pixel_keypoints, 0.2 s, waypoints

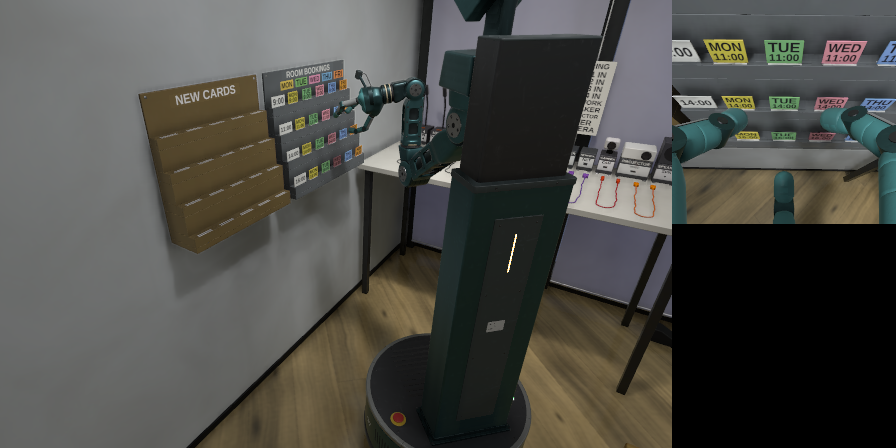R 34 -359 1373, -68 31 66, 71 9 69, 67, tips 0 -42 152, 36 21 153, -36 21 152. Base. Camera 1367, -1 -89 -46

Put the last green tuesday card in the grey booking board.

done
